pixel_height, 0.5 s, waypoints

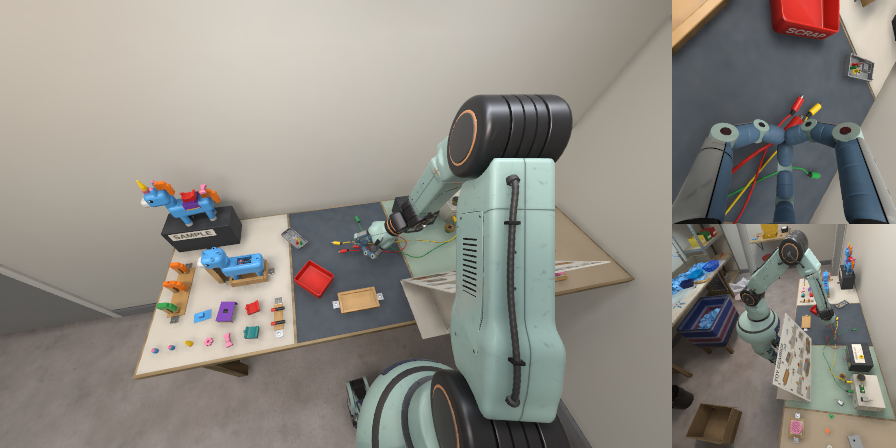R 91 682 438, -54 84 8, -34 -30 89, 4, tips 0 -7 132, 8 5 130, -11 8 132. Base. Camera 748, 0 78 62, 100 0 0

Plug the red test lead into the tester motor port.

R391231120510569505496t500505497i497498498m506495497 B500500500
